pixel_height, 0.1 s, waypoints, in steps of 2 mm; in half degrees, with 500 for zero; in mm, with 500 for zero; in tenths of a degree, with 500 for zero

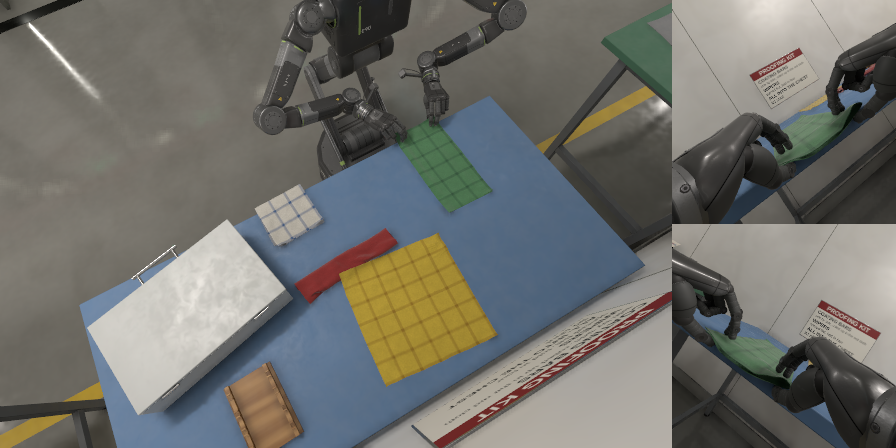R 157 1158 807, 58 70 -41, 51 -71 -49, 20, tips 15 29 124, 23 64 125, 6 63 125, -10 40 65, -22 39 59. L 276 1158 870, 3 70 -71, -13 71 69, 19, tips 15 -29 124, 24 -63 126, 6 -63 125, -10 -40 66, -21 -39 60. Base. Camera 2019, -6 92 38, 100 6 0

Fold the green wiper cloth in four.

R399136431501500501496t500503499i500498500m500498499l500500500 L431120431501500500497t500498500i500502499m500500499r500500499l500500499 B500500500
